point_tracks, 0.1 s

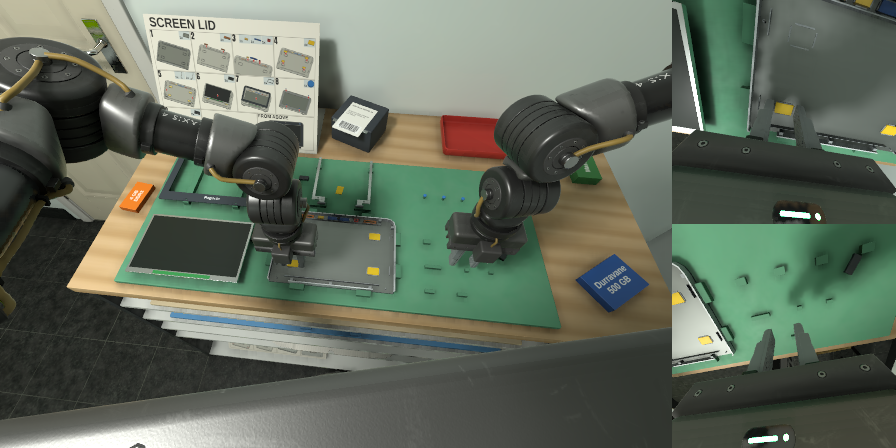R 243 67 598, 0 54 84, 99 9 -6, 28. L -91 76 658, 0 53 85, 99 9 -6, 29. Base. Head -7 58. Camera 626, 0 -53 -85
0: (488.9, 224.7, 0.497)
1: (450.0, 257.2, 0.600)
2: (475.7, 259.6, 0.597)
10: (283.3, 229.8, 0.556)
11: (303.0, 260.5, 0.657)
12: (280.0, 258.2, 0.660)
base: (0.000, 0.000, 0.000)
head: (-0.126, 1.007)

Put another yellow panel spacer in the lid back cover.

0: (489.0, 224.7, 0.497)
1: (450.1, 257.2, 0.600)
2: (475.8, 259.6, 0.597)
10: (283.2, 230.0, 0.556)
11: (305.1, 260.8, 0.656)
12: (277.8, 258.1, 0.660)
head: (-0.123, 1.007)
